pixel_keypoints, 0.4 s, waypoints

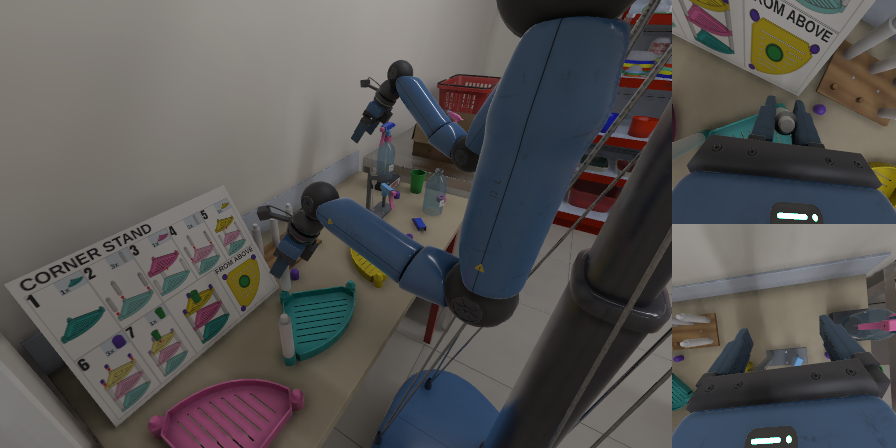R 92 -308 1093, -43 59 69, 51 -47 72, 94. L -132 101 756, -45 65 60, 31 -52 80, 25. Base. Camera 1460, 0 -84 -54

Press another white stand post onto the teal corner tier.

R544320500 L461520512444563498439572524 B500500500
